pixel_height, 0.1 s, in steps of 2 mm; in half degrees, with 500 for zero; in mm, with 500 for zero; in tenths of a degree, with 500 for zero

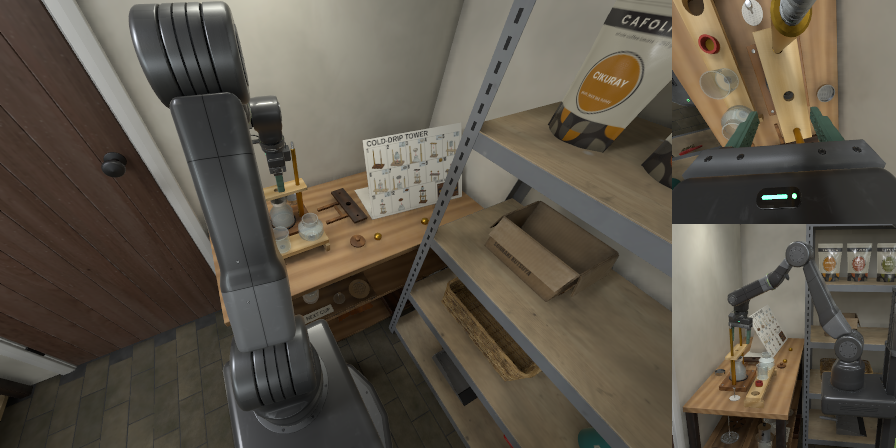R -182 510 669, -3 100 8, -29 -9 95, 74. Base. Camera 1458, 0 73 68, 100 0 0

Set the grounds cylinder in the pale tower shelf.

R276187472499533503500 B500500500
